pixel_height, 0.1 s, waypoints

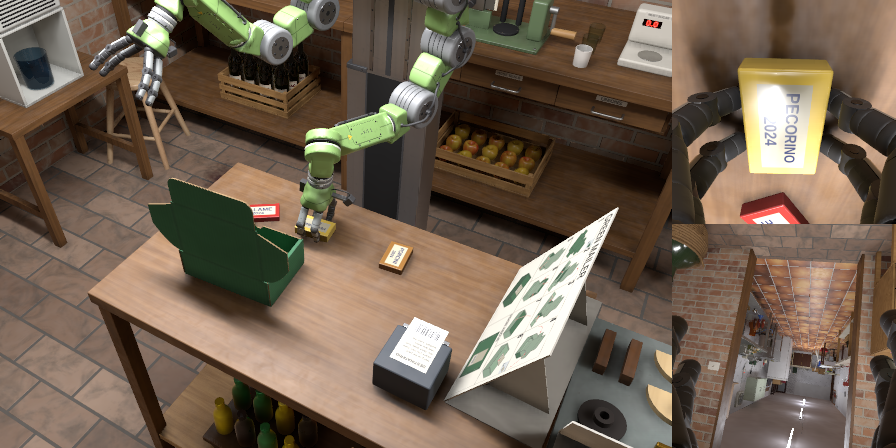R -478 685 1227, -54 62 -57, 79 16 -58, 126, tips 18 -74 147, 18 74 147, -18 74 147, -18 -74 147. L -57 1052 1154, -9 99 4, -40 0 -91, 52, tips 19 34 147, 18 -34 147, -18 -34 147, -18 34 147. Base. Camera 1071, 0 67 74, 100 1 0

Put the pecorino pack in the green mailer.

R121081386t500500500i500501500m500500500r500499500 L315225018501500499483t500488497i500516496m500516496r500484496 B500500500
